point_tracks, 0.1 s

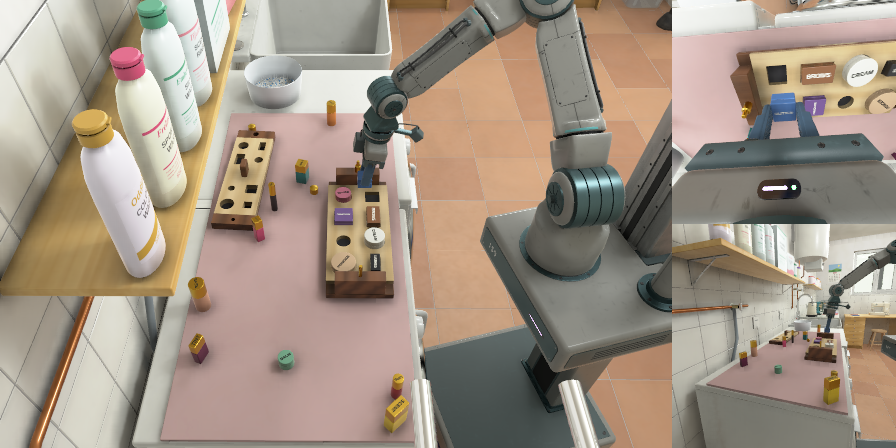R 70 -117 1326, -16 65 74, 1 75 -66, 33. Base. Camera 1038, -1 -66 -75
0: (375.4, 134.8, 1.237)
1: (364.0, 166.0, 1.343)
2: (364.9, 181.5, 1.308)
base: (0.000, 0.000, 0.000)

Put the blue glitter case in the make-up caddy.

0: (383.3, 141.4, 1.263)
1: (371.8, 172.7, 1.366)
2: (372.6, 185.7, 1.336)
